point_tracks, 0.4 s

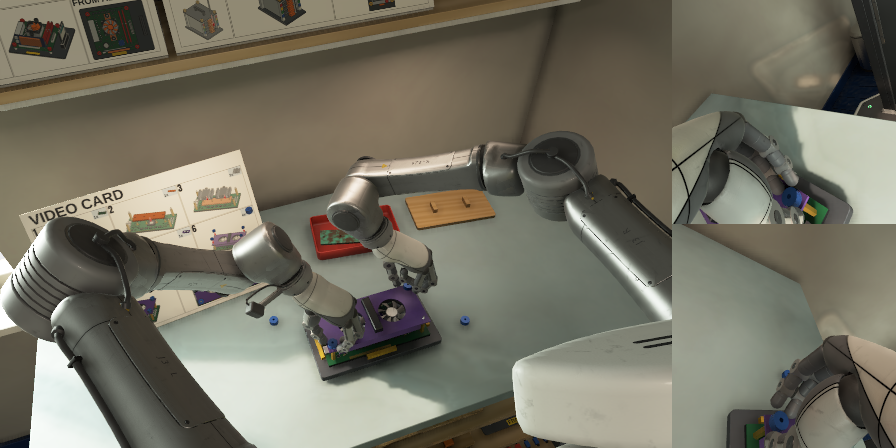R 142 116 1038, 2 70 71, 97 15 -17, 22, tips 16 32 133, 25 71 135, 6 70 135, -11 45 64. L -7 213 951, 2 70 71, -97 -14 17, 20, tips 16 -33 134, 26 -69 135, 7 -70 135, -11 -47 60. Base. Camera 1734, -3 -70 -72
0: (410.9, 240.6, 0.953)
1: (395.4, 279.5, 1.042)
2: (416.5, 283.0, 1.035)
3: (0.016, 0.032, 0.133)
4: (0.025, 0.071, 0.135)
5: (0.006, 0.070, 0.135)
6: (-0.011, 0.045, 0.064)
10: (329.3, 300.5, 0.866)
11: (320.8, 337.5, 0.955)
12: (342.1, 341.5, 0.948)
13: (0.016, -0.033, 0.134)
14: (0.026, -0.069, 0.135)
15: (0.007, -0.070, 0.135)
16: (-0.011, -0.047, 0.060)
base: (0.000, 0.000, 0.000)

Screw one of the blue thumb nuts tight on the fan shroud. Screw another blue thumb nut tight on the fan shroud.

0: (410.4, 241.1, 0.950)
1: (398.6, 287.8, 1.025)
2: (413.3, 275.9, 1.045)
3: (0.015, 0.031, 0.133)
5: (0.007, 0.070, 0.135)
6: (-0.011, 0.043, 0.070)
10: (328.9, 301.8, 0.862)
11: (322.8, 347.8, 0.938)
12: (340.4, 333.6, 0.958)
13: (0.016, -0.031, 0.134)
14: (0.026, -0.070, 0.135)
16: (-0.011, -0.043, 0.070)
